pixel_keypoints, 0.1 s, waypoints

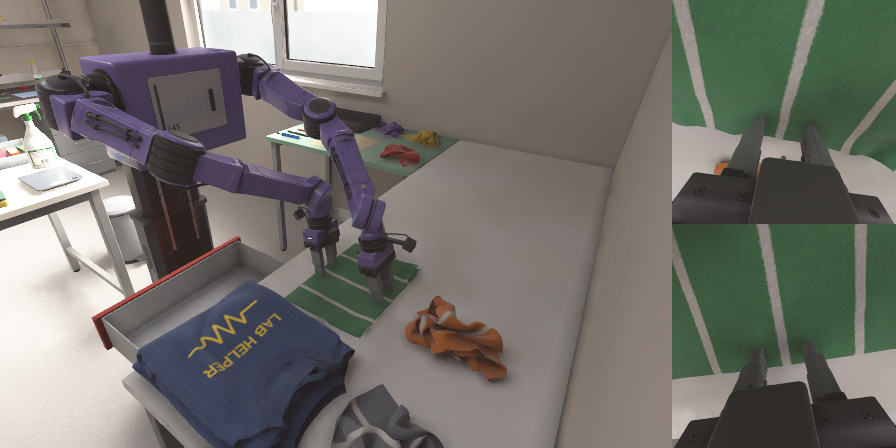R -27 112 1025, 11 90 43, -58 41 -70, 44. L 117 166 933, 21 91 36, 59 -41 70, 44. Base. Camera 1416, 0 -86 -50

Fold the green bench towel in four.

R484505504496554504482571504 L538538504552591503539611503 B500500500
